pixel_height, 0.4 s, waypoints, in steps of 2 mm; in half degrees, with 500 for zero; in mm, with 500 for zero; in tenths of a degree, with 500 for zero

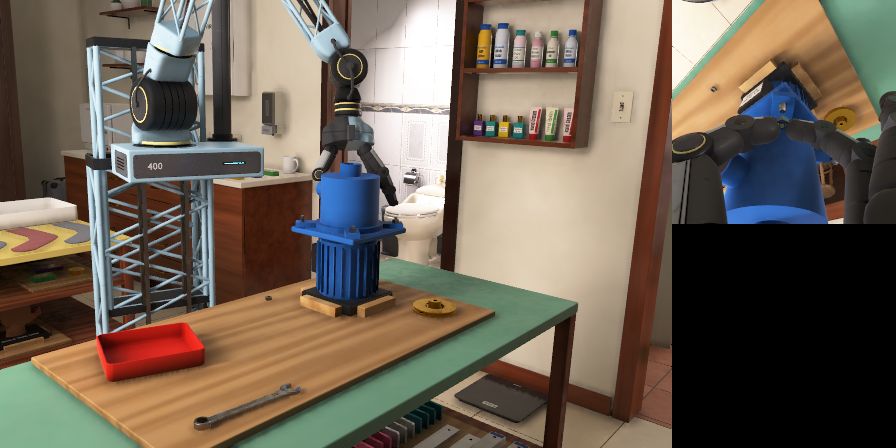R 31 221 1339, 2 98 -17, 100 0 10, 5, tips 0 -17 158, 30 105 172, 0 12 160, -30 95 176. Base. Camera 1240, 0 21 98, 100 -2 0

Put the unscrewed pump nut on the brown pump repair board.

R345201502501506498495t500507497i500497502m500492496r500500500 B500500500
